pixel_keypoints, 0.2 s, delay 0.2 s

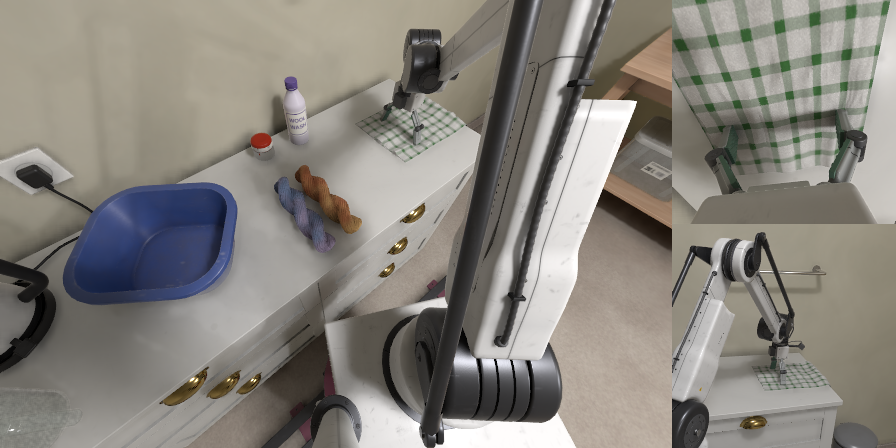R 207 -302 843, -1 52 85, 63 67 -40, 126. Camera 1386, 0 -52 -86

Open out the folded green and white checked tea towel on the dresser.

R590296537564331531596364534
